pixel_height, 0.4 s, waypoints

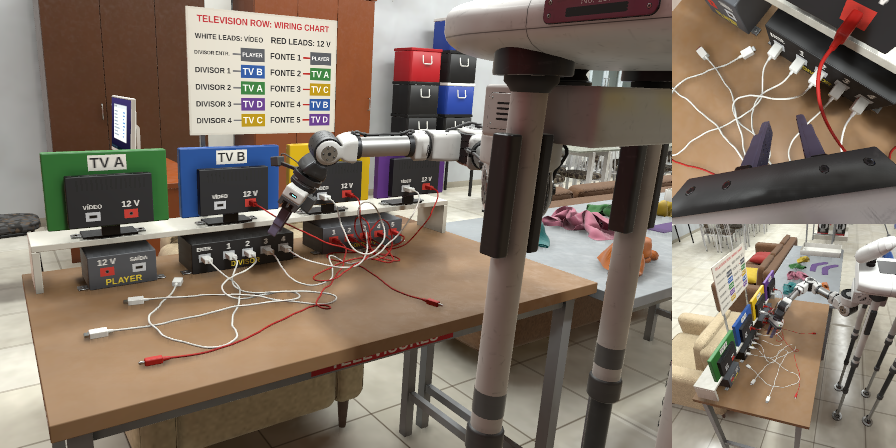R -131 332 1257, -50 86 9, 17 0 99, 35. Base. Camera 467, 1 25 97, 100 -3 0

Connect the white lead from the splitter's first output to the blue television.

R213245109500470500500 B500500500
